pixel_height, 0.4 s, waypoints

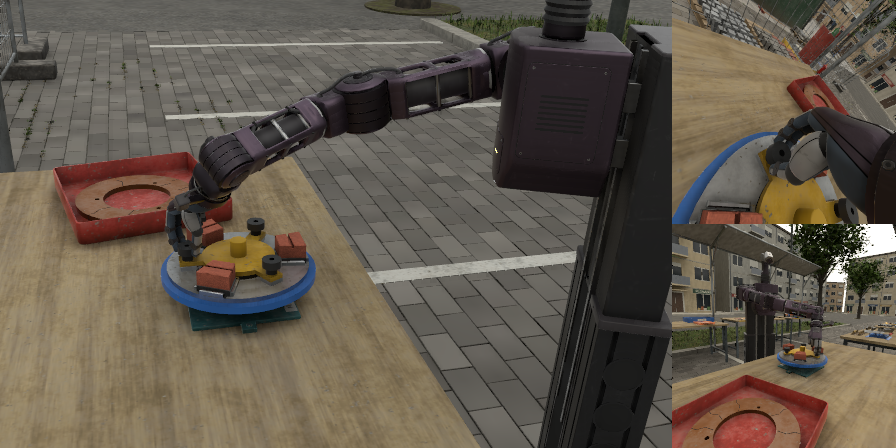R -226 543 1054, 0 100 1, -72 -1 70, 21, tips 9 20 104, 21 54 105, 5 55 105, -9 36 47, -18 35 43. Base. Camera 651, 2 42 91, 100 -4 0

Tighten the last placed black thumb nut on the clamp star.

R185246108500500500485t512536484i496482492m500485494r500499500l500500500 B500500500
